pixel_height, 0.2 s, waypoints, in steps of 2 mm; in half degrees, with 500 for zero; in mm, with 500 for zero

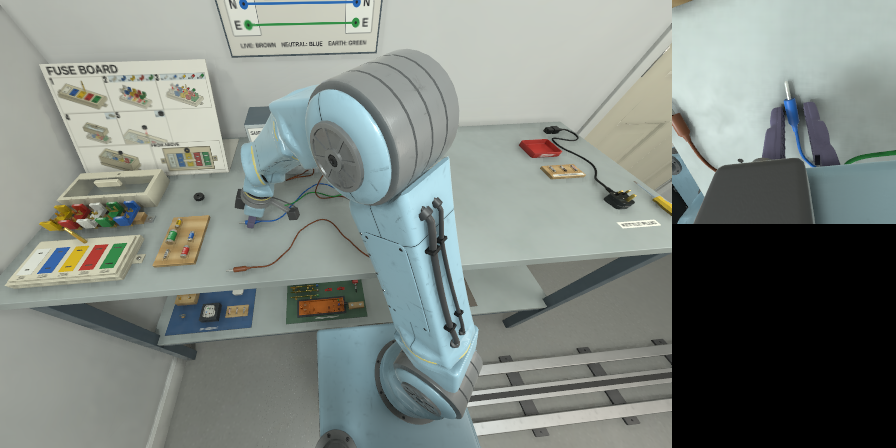R -218 466 377, -39 92 -4, -9 1 100, 21. Camera 1331, 0 78 62, 100 0 0

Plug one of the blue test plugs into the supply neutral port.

R251221432500500500496
